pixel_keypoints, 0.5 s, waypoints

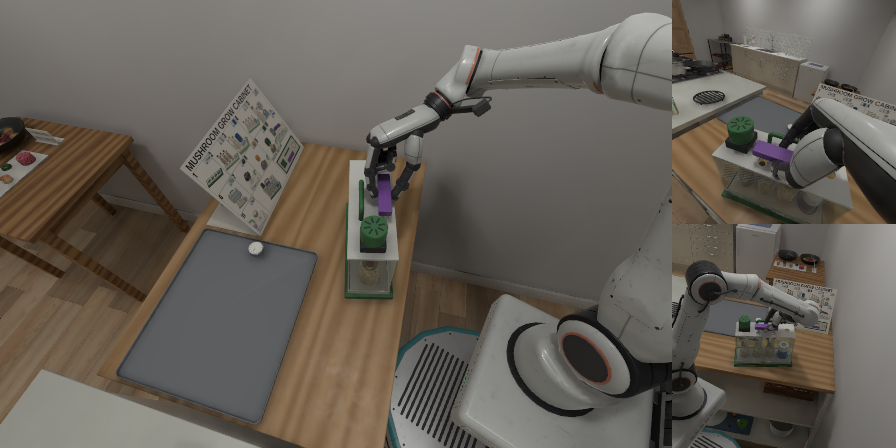R 111 -76 688, -11 88 46, -99 -9 -6, 12, tips 22 43 176, 22 89 178, 9 64 89, -15 61 79, -31 60 72. Base. Camera 791, -4 -57 -82

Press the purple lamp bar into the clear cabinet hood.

R558378518551456518544455518t501515496i502485495m500500500r500500500l501499501 B500500500
